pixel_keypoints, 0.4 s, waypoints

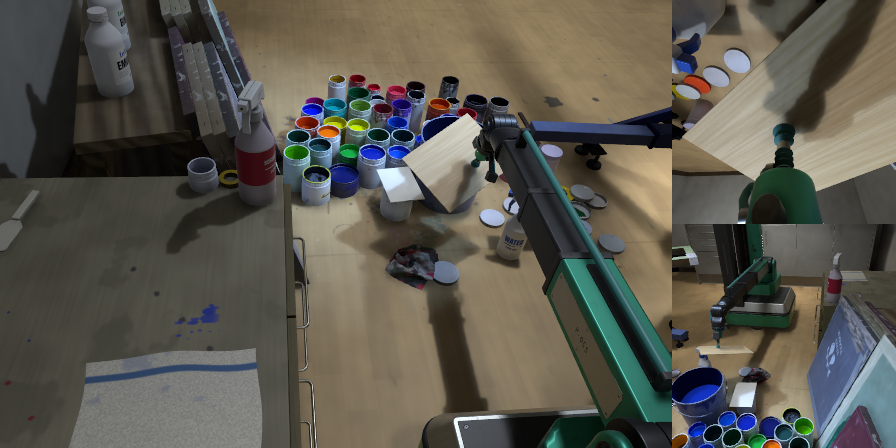R 385 -166 1487, -7 35 93, -97 19 -15, 0. Camera 1186, 5 -72 -69

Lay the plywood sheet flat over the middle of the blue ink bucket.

R649317598642368576635367578
